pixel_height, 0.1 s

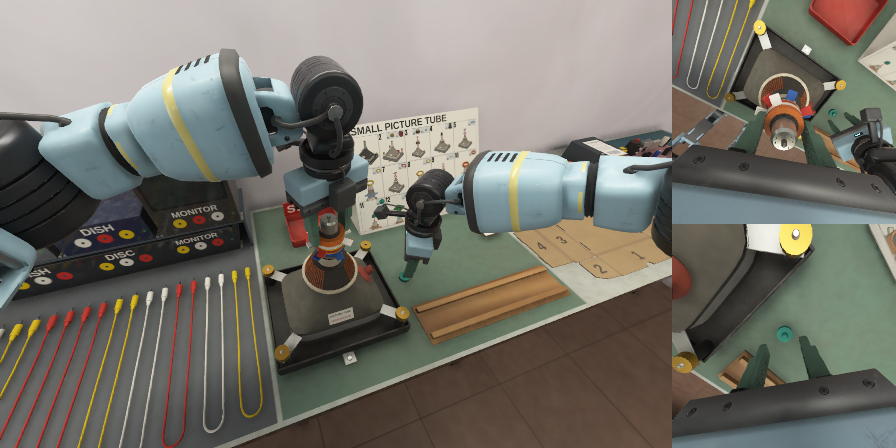R 172 497 375, 0 100 -1, 20 1 98, 43. L -11 308 302, 0 100 0, 80 0 60, 50. Base. Head 0 44. Camera 556, 0 70 72, 100 0 0

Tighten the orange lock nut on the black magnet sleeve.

R408263058 L328229248501531500496 B500500500
